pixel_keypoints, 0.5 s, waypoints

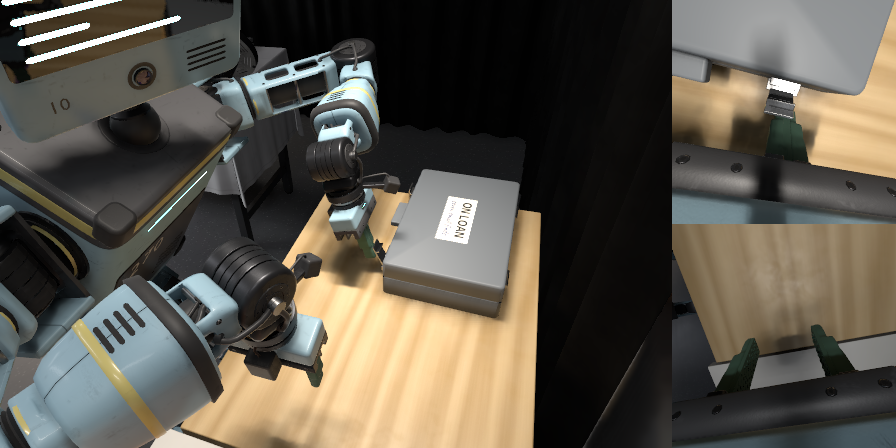R -59 191 611, 12 64 75, 95 16 -29, 61. L 66 52 907, 35 78 51, -33 61 -71, 0. Base. Camera 667, -7 -77 -63

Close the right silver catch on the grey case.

R433650500427704500483727500 L523457483542538484545528484 B500500500
